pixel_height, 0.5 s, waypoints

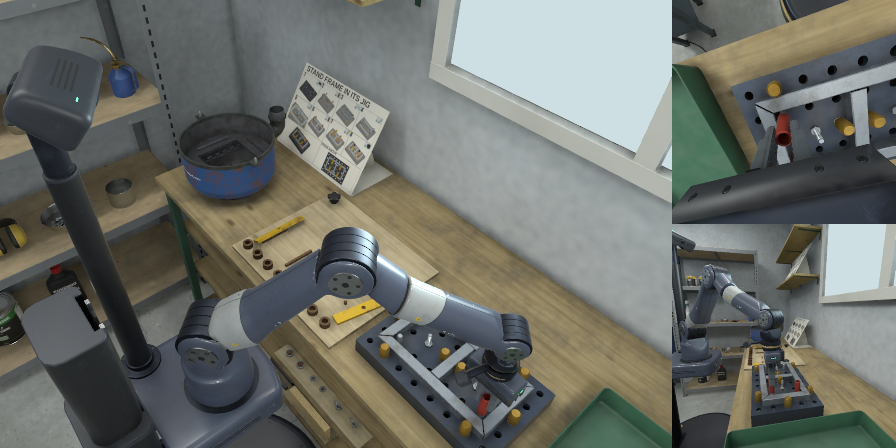R 319 1050 583, 0 100 0, -64 0 77, 20. Base. Camera 1169, 0 68 73, 100 -1 0

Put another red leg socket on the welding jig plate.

R483405093500500500480 B500500500
